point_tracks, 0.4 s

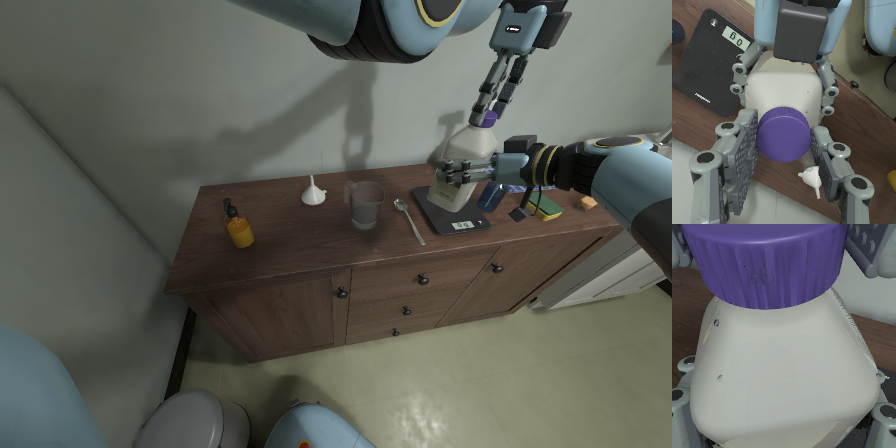R 252 -132 508, -54 -25 81, 80 -44 40, 80. L 261 -193 419, 0 69 73, -73 50 -47, 41. Camera 1323, 0 -69 -73
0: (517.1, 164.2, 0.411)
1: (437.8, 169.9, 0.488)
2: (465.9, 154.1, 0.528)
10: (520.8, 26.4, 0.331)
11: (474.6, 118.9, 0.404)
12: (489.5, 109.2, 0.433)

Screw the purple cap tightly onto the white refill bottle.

0: (517.0, 164.2, 0.410)
1: (440.2, 168.4, 0.491)
2: (463.5, 155.3, 0.524)
10: (522.1, 24.2, 0.329)
11: (476.3, 116.9, 0.404)
12: (489.7, 109.1, 0.427)
